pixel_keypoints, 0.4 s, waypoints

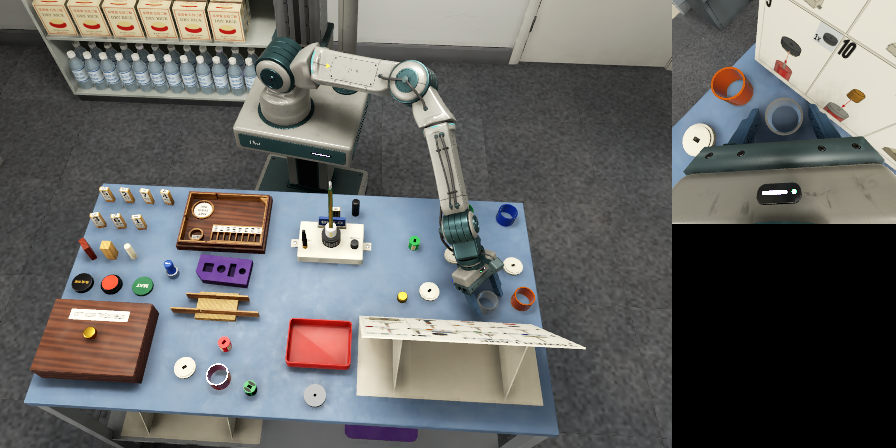R 371 189 1307, 40 81 42, -75 56 -36, 69. Base. Camera 1234, 0 -54 -84

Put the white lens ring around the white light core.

R635556500654607492646620508 B500500500
